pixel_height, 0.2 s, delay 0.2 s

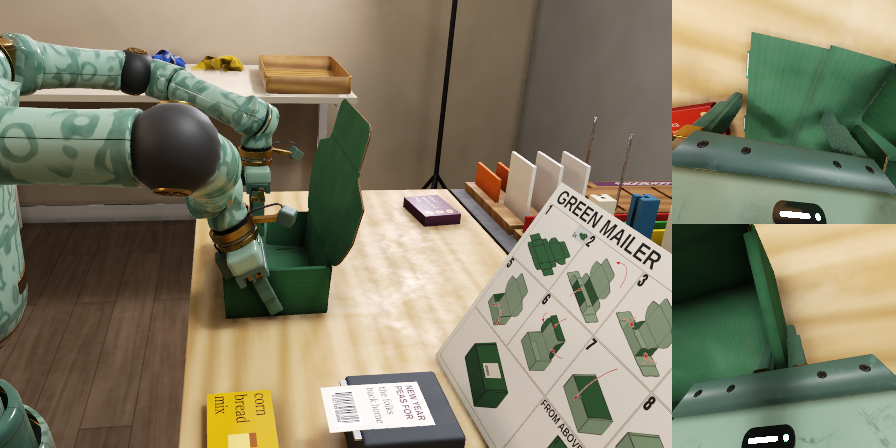R -75 520 907, 42 91 7, 17 0 -99, 10. L -140 525 1256, 1 100 -3, 18 -3 -98, 110. Base. Camera 542, 2 39 92, 100 -4 0

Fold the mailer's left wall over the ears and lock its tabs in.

R274312005500500496499 L257222011500500500500 B500500500
